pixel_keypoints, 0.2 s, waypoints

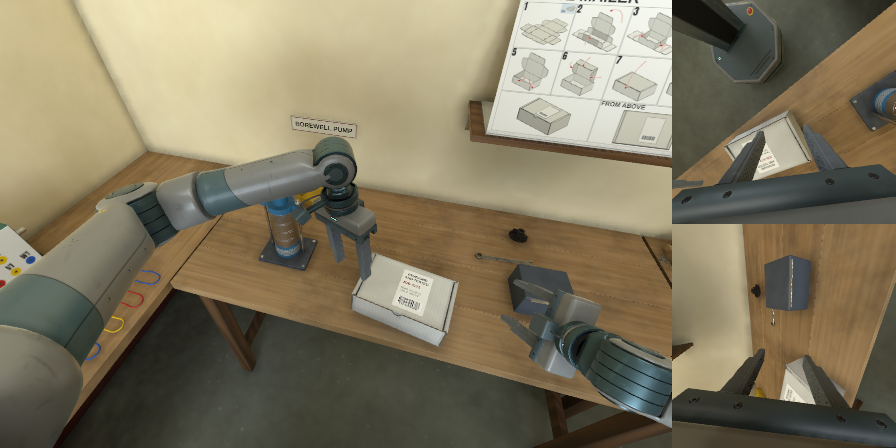R 381 166 640, 3 -10 99, -29 95 10, 70. L 36 91 675, 15 75 64, -68 -39 62, 70. Base. Camera 728, 0 -71 -71

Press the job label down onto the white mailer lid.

done
